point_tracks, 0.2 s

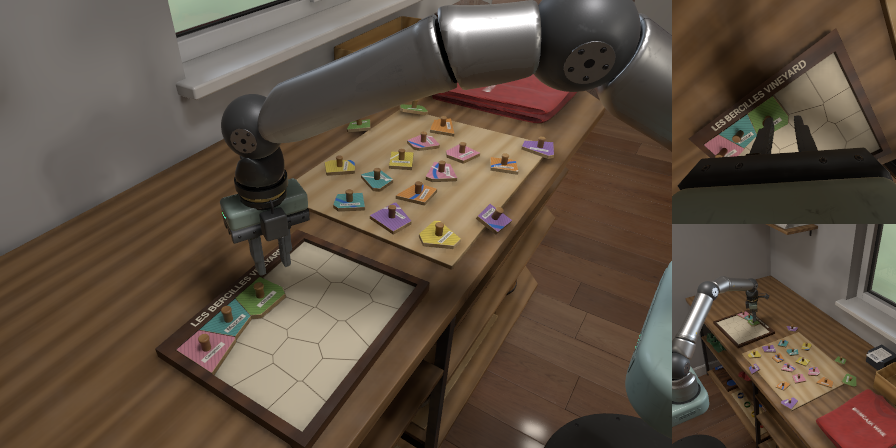R -95 55 748, 2 78 63, 90 -29 32, 29. Camera 555, -4 -80 -60
0: (262.4, 194.8, 0.673)
1: (256.3, 265.2, 0.740)
2: (286.8, 255.0, 0.756)

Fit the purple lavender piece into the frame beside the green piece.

0: (291.4, 180.6, 0.698)
1: (283.2, 250.2, 0.765)
2: (312.2, 240.5, 0.781)
